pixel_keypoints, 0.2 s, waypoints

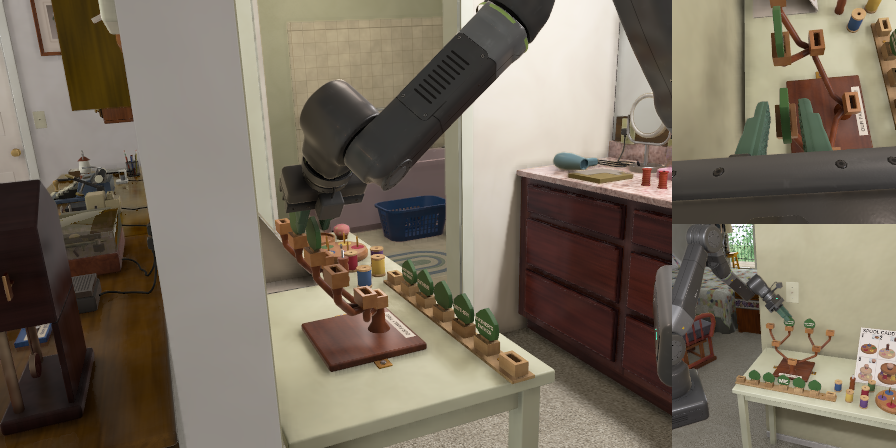R -35 -2 820, -18 53 83, 94 -15 30, 27. Base. Camera 448, -7 -96 -26

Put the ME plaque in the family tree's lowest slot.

R492398496 B500500500
